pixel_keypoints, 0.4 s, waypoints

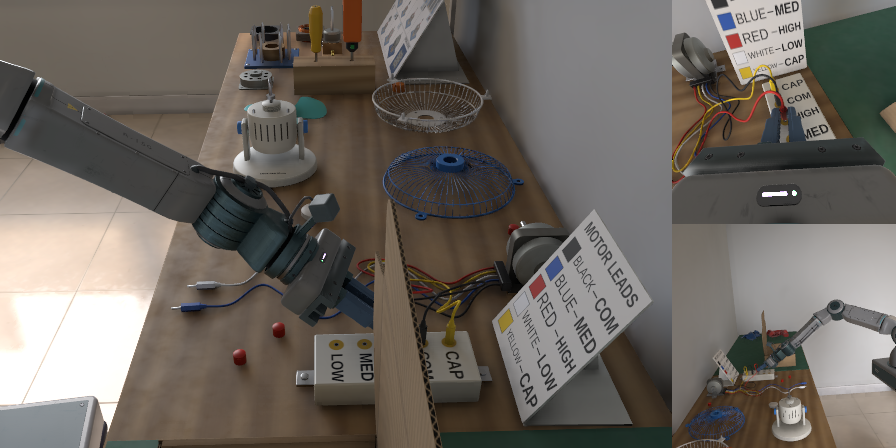R 58 115 782, 81 58 14, -23 53 -82, 10. Camera 589, -1 -84 -54

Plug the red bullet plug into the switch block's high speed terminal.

R466562504549639498547655509
